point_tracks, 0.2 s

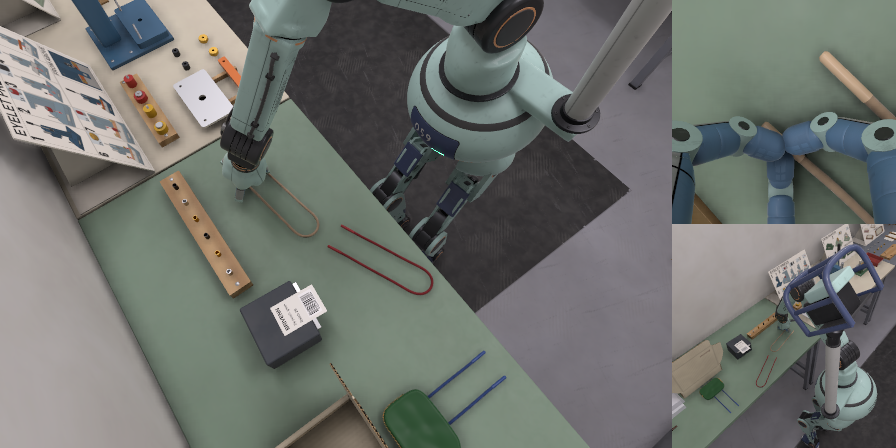R -218 -98 987, -24 22 95, 77 63 5, 1, tips 0 -8 128, 9 3 132, -8 2 132. Base. Camera 856, -4 -40 -91
0: (244.0, 163.7, 0.874)
1: (238.8, 178.6, 0.987)
2: (245.9, 184.4, 0.988)
3: (0.000, -0.008, 0.128)
4: (0.009, 0.003, 0.132)
5: (-0.008, 0.002, 0.132)
base: (0.000, 0.000, 0.000)

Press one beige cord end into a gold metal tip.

0: (243.6, 162.3, 0.871)
1: (238.3, 177.2, 0.984)
2: (245.9, 183.4, 0.985)
3: (0.000, 0.003, 0.122)
4: (-0.010, -0.006, 0.114)
5: (0.012, -0.007, 0.114)
